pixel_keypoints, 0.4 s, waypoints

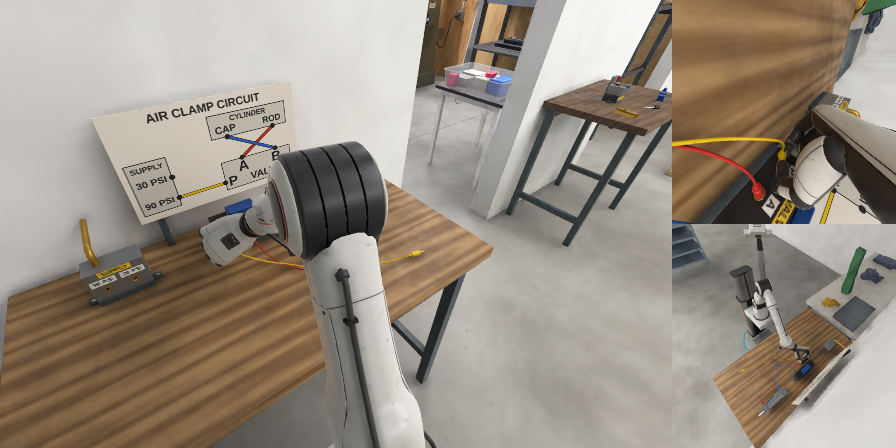R -305 52 935, -31 -7 95, -77 60 -20, 0, tips 25 50 154, 26 79 157, 9 63 91, -14 60 81, -31 59 73. Base. Camera 1558, 0 -78 -63

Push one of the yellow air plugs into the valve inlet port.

R393530508397518508388527506t503522489i504479487m500501498r500500500l500500499 B500500500
